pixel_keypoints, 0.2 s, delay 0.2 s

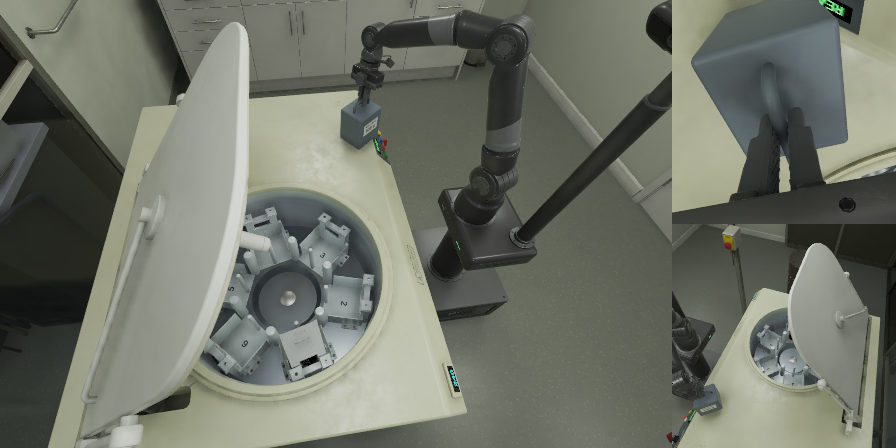R 98 -456 1193, -12 64 76, 73 58 -37, 9. Camera 1832, 1 -54 -84

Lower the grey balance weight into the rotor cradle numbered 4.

R527254447518305450522308453
